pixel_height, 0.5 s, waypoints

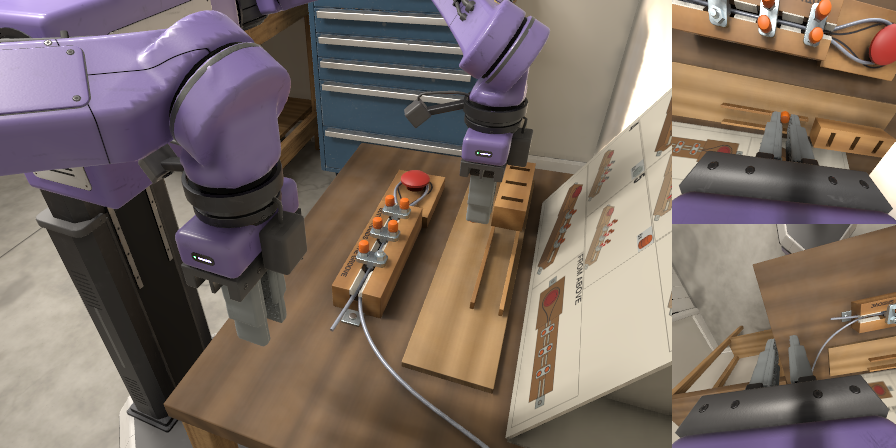R -83 329 303, -1 100 0, 42 0 91, 18. L 168 389 537, 0 100 0, 38 0 92, 12. Base. Camera 472, -3 60 80, 100 5 0

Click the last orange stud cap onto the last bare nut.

R260317143500500500500 L394234087500500500488 B500500500
